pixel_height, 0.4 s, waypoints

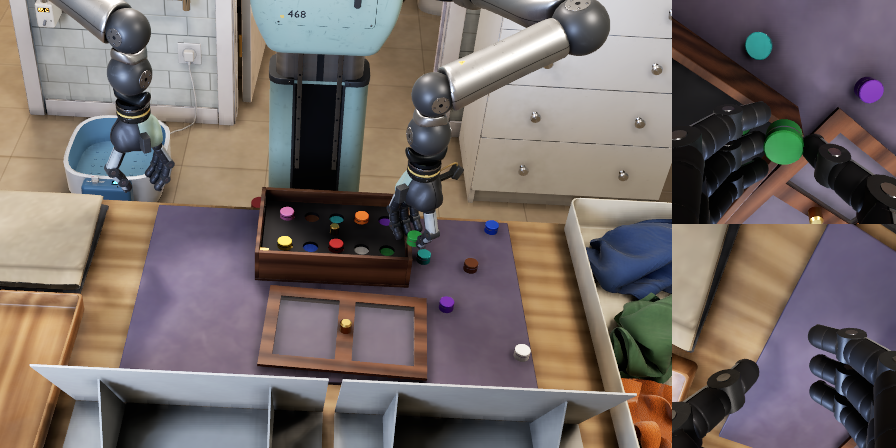R -305 1129 1423, 0 100 0, 86 0 51, 35, tips 0 -27 145, 23 26 147, 0 26 147, -23 25 147. L 214 1185 1364, 0 100 1, 52 0 -85, 23, tips 0 21 145, 23 -18 147, 0 -20 147, -23 -18 146. Base. Camera 1314, 4 65 76, 100 -6 0

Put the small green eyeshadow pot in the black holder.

R139179184i500500500m500500500r500500500 L388237091500502500485t500493498i500500500m500511496r500500500 B500500500
